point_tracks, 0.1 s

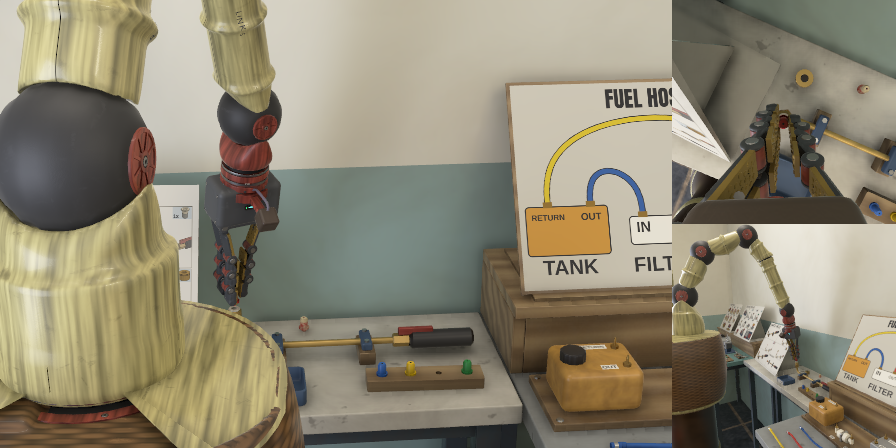R -143 88 1499, -12 82 55, 86 -19 47, 9. Camera 748, -1 -93 -36
0: (240.8, 214.8, 1.432)
1: (225.4, 286.7, 1.492)
2: (243.9, 282.3, 1.505)

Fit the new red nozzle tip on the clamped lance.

0: (240.7, 215.0, 1.432)
1: (225.7, 286.5, 1.493)
2: (242.8, 282.5, 1.505)
